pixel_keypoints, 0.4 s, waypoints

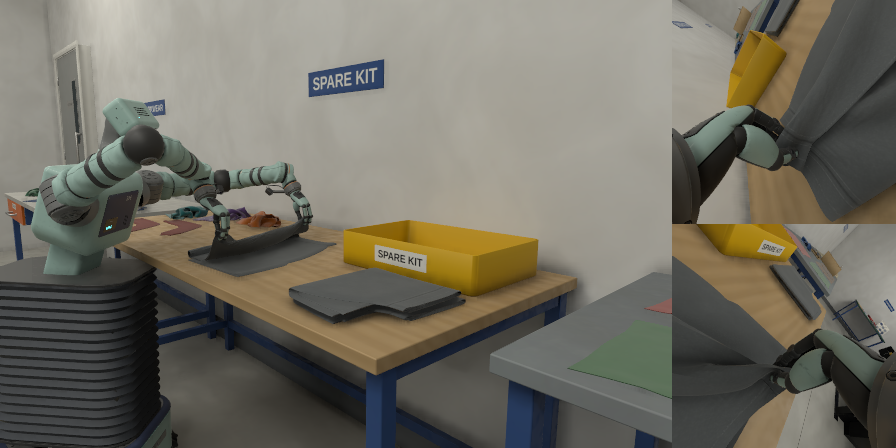R -329 35 1403, 0 99 16, 72 11 -69, 0, tips 13 32 104, 19 44 105, 3 45 104. L -116 -6 1776, 12 95 28, -69 -12 71, 2, tips 15 -32 103, 18 -47 104, 4 -45 105. Base. Camera 349, 0 -99 -16

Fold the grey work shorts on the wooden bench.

R387475493387536493391538493t502525488i497483492m501492496 L467459494470507492472508496t501477489i498514494m501509495 B500500500
